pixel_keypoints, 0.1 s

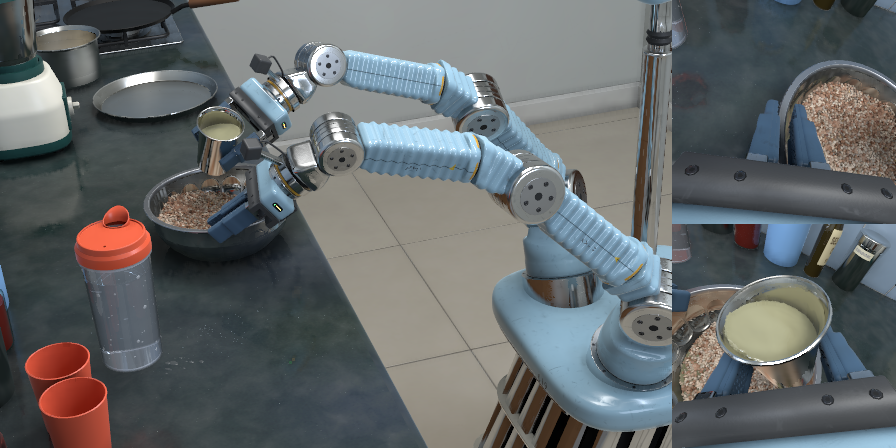R -196 -124 1799, -77 62 -16, -63 -67 40, 65. L -175 5 1682, -79 54 29, -12 -60 79, 15. Camera 876, -6 -88 -48

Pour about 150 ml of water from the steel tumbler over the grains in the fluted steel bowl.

R436318500391408504364358499 L445439500383498496384510503
